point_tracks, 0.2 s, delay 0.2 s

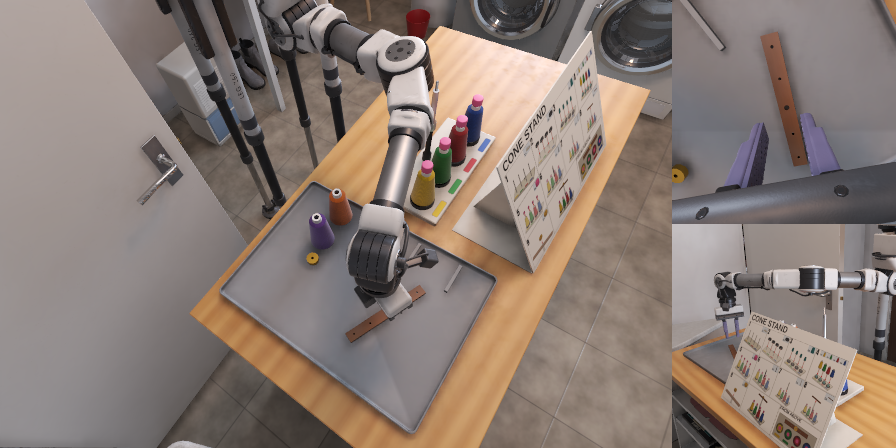R 96 143 747, 20 43 88, 52 72 -47, 33. Base. Camera 820, -11 -50 -86
0: (379.3, 278.5, 0.641)
1: (377.5, 287.0, 0.759)
2: (393.5, 309.3, 0.734)
base: (0.000, 0.000, 0.000)

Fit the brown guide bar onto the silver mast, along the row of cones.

0: (379.5, 286.9, 0.677)
1: (377.7, 294.5, 0.794)
2: (393.2, 315.8, 0.769)
